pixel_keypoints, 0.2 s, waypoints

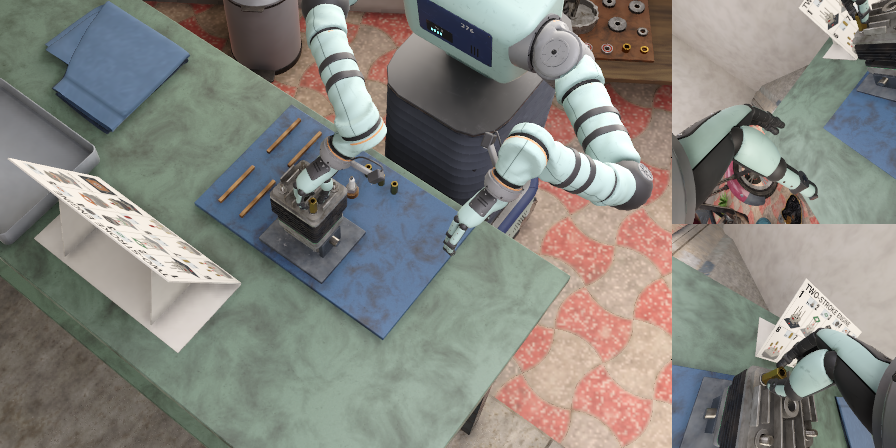R -42 -41 1712, 1 49 87, -93 33 -18, 9, tips 12 25 105, 14 55 105, 5 38 58. L 232 14 1626, 2 48 88, 75 -59 31, 81, tips 13 7 104, 17 -86 105, 3 -86 105. Base. Camera 1719, -2 -48 -87

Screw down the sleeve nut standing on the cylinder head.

R474414499482463499472469500t492509499i508491499m500500499 L637459500648488499610533501t500500500i500500500m501499500 B500501500
